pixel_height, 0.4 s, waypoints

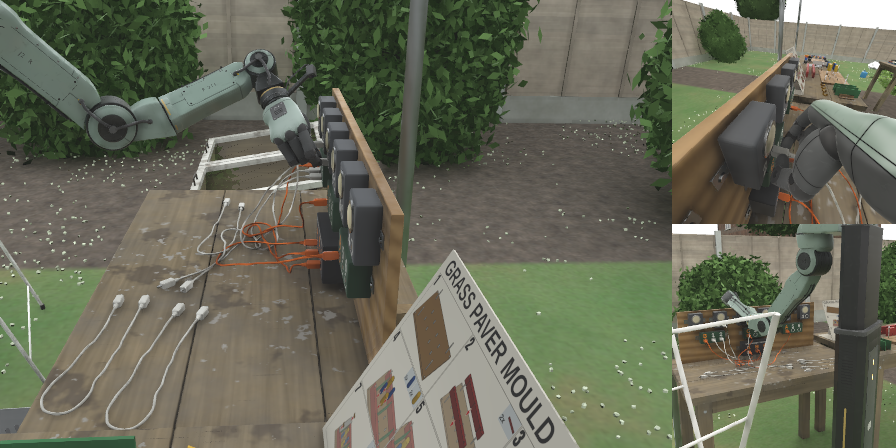R -24 396 1280, 52 85 -6, 0 -7 -100, 2, tips 24 40 129, 25 68 131, 8 54 76, -14 52 67. Base. Camera 613, 1 38 92, 100 -3 0

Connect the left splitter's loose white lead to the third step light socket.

R318165216500500500504t499496500i499504500m500500500r500500500 B500500500
